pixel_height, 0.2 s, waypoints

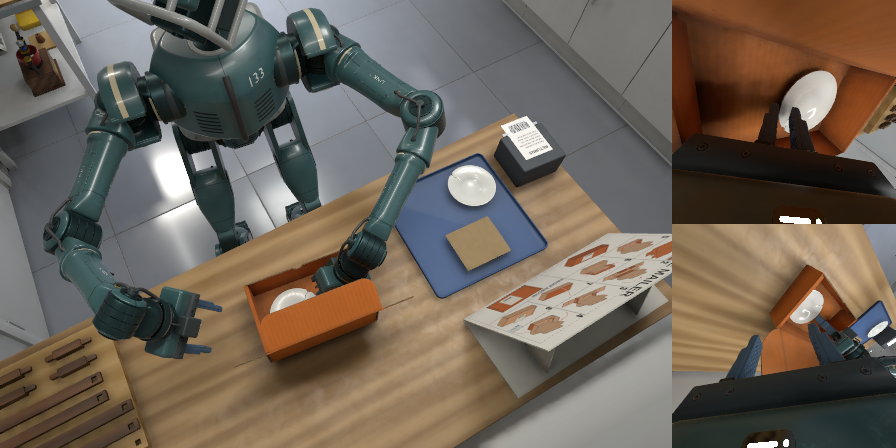R -261 923 263, 40 91 15, 23 -26 94, 65. L -61 1083 369, -46 87 -18, -81 -49 -33, 16. Base. Camera 1121, -3 89 46, 100 3 0

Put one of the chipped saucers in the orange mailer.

R208328197 L325291074500500501500 B500501500
